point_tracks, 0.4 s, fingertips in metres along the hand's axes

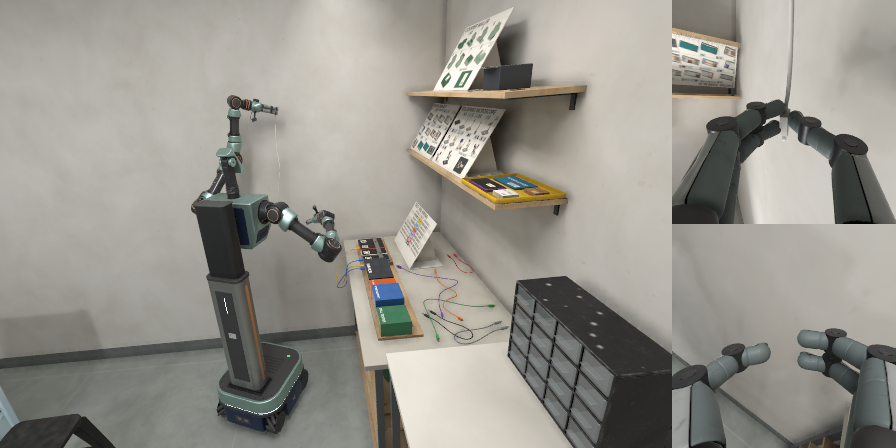R -150 -36 2233, -42 1 91, 79 -50 37, 23, tips 0 -21 129, 12 20 131, -12 20 131. L -356 -656 2032, 84 4 54, -51 -26 82, 3, tips 0 11 145, 12 -7 147, -12 -10 146. Base. Camera 1800, -8 -93 -35
0: (318.6, 216.8, 2.124)
1: (308.7, 219.0, 2.225)
2: (314.3, 215.7, 2.241)
3 thumb: (0.000, -0.021, 0.129)
4 index: (0.012, 0.020, 0.131)
5 middle: (-0.012, 0.020, 0.131)
10: (253.8, 105.7, 1.967)
11: (273.0, 110.2, 2.041)
12: (274.5, 110.2, 2.023)
13 thumb: (0.000, 0.011, 0.145)
14 index: (0.012, -0.007, 0.147)
15 middle: (-0.012, -0.010, 0.146)
base: (0.000, 0.000, 0.000)

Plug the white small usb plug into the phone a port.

0: (318.7, 216.8, 2.124)
1: (308.8, 219.0, 2.225)
2: (314.3, 215.7, 2.241)
3 thumb: (0.000, -0.020, 0.129)
5 middle: (-0.012, 0.019, 0.131)
10: (254.0, 105.7, 1.967)
11: (273.3, 110.2, 2.040)
12: (274.5, 110.2, 2.024)
13 thumb: (0.000, -0.001, 0.140)
14 index: (0.012, 0.003, 0.143)
15 middle: (-0.012, 0.001, 0.142)
base: (-0.017, 0.008, 0.123)
